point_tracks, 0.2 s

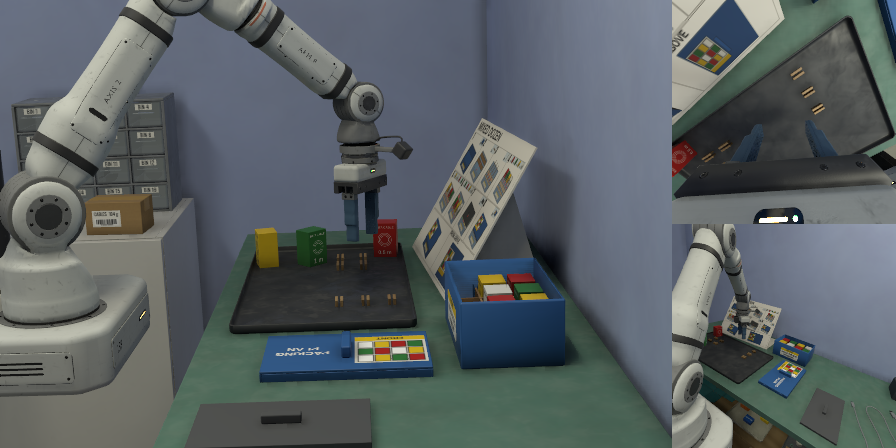R 46 12 1793, 4 98 18, -49 17 -85, 60. Base. Camera 520, -4 -98 -22
0: (359.2, 161.5, 1.771)
1: (372.1, 225.6, 1.827)
2: (350.5, 233.9, 1.758)
base: (0.000, 0.000, 0.000)

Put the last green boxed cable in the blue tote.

0: (346.1, 158.8, 1.820)
1: (360.1, 221.0, 1.876)
2: (335.8, 229.3, 1.811)
